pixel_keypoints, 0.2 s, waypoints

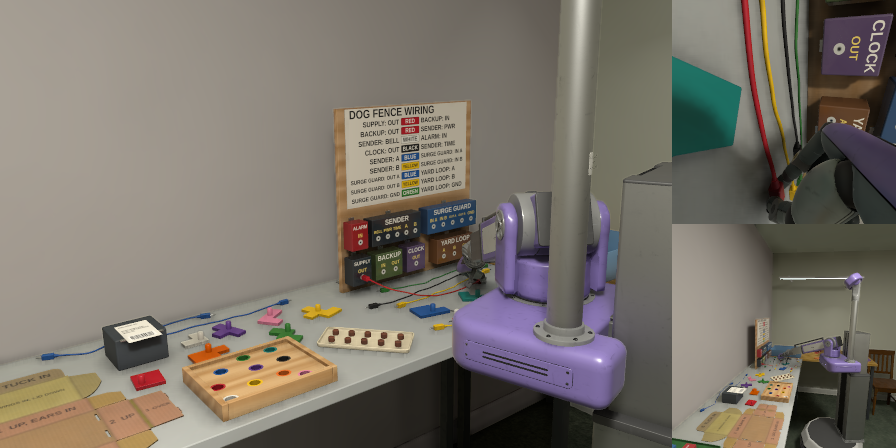R 445 173 1904, 64 52 57, -59 -15 79, 0, tips 15 37 122, 16 60 122, 7 32 76, -8 29 69, -17 30 60. Base. Camera 626, -3 -97 -22

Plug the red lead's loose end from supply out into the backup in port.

R621545497643574497638572497t501507498i500495499m500500498r500500498l501501500 B500500500
